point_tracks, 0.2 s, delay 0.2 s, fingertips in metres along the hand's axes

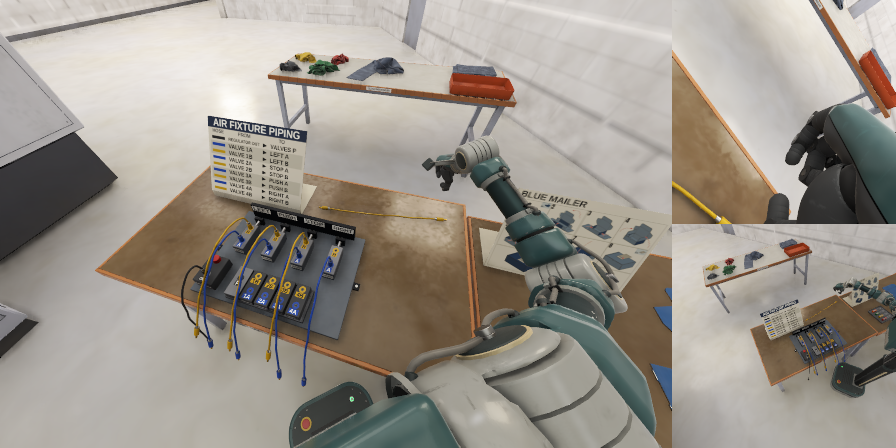R 352 -140 754, 17 56 81, -1 -82 57, 15, tips 17 25 107, 17 68 107, 6 43 74, -10 40 66, -21 39 59. Base. Head -23 50. Camera 1562, 0 -63 -77
0: (447.8, 152.5, 0.657)
1: (440.9, 185.3, 0.744)
2: (438.0, 177.8, 0.764)
3 thumb: (0.017, 0.025, 0.107)
4 index: (0.017, 0.068, 0.107)
5 middle: (0.006, 0.043, 0.074)
6 ring: (-0.010, 0.040, 0.066)
7 little: (-0.021, 0.039, 0.059)
base: (0.000, 0.000, 0.000)
head: (-0.398, 0.880)

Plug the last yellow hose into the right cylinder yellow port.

0: (449.0, 167.5, 0.727)
1: (447.9, 196.5, 0.806)
2: (445.2, 189.6, 0.827)
5 middle: (0.006, 0.044, 0.075)
6 ring: (-0.010, 0.041, 0.066)
head: (-0.397, 0.878)
